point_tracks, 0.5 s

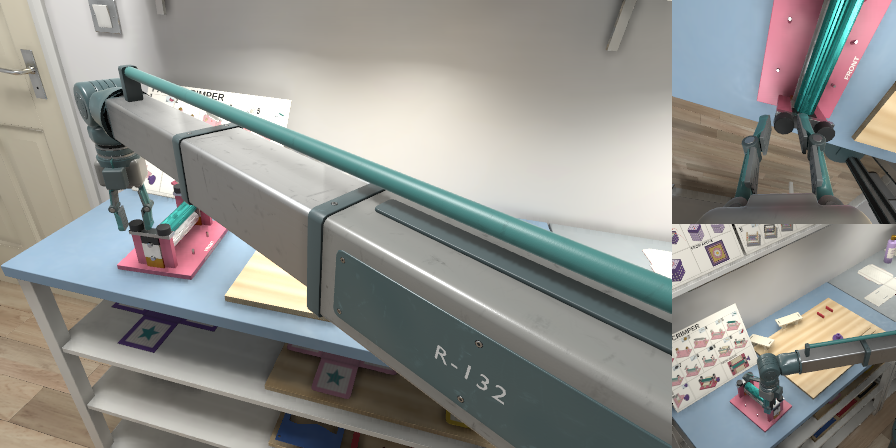R -387 -6 773, -5 85 53, 99 -4 15, 34. Base. Camera 529, 5 -85 -52
0: (119.7, 162.4, 0.709)
1: (119.5, 220.6, 0.769)
2: (149.1, 219.6, 0.777)
base: (0.000, 0.000, 0.000)

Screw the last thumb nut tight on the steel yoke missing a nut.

0: (120.7, 162.3, 0.710)
1: (125.4, 227.2, 0.750)
2: (142.8, 213.4, 0.795)
